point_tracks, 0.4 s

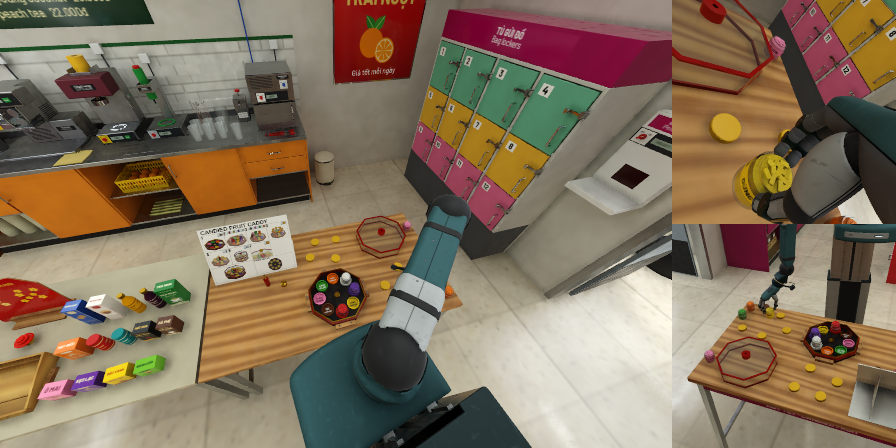R 353 233 1073, 0 67 74, 51 -64 57, 40, tips 15 17 124, 21 73 125, 4 72 125. Base. Head -25 48. Camera 1066, 0 -67 -74
0: (415.2, 257.9, 0.983)
1: (406.6, 276.7, 1.055)
2: (410.6, 267.0, 1.090)
3: (0.015, 0.017, 0.124)
4: (0.021, 0.073, 0.125)
5: (0.004, 0.072, 0.125)
base: (0.000, 0.000, 0.000)
head: (-0.433, 0.834)

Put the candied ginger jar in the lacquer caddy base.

0: (398.5, 261.9, 0.946)
1: (391.9, 280.1, 1.021)
2: (394.2, 272.0, 1.049)
3: (0.017, 0.037, 0.120)
4: (0.021, 0.060, 0.122)
5: (0.004, 0.065, 0.123)
